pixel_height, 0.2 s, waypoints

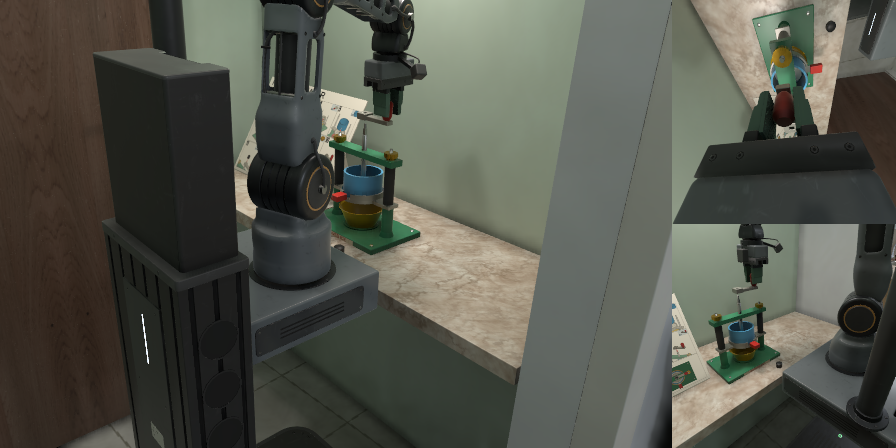R 116 287 1269, 1 100 1, -76 1 -65, 24. Base. Camera 591, 1 40 92, 100 -2 0

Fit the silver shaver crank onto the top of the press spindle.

R386112295499500501476
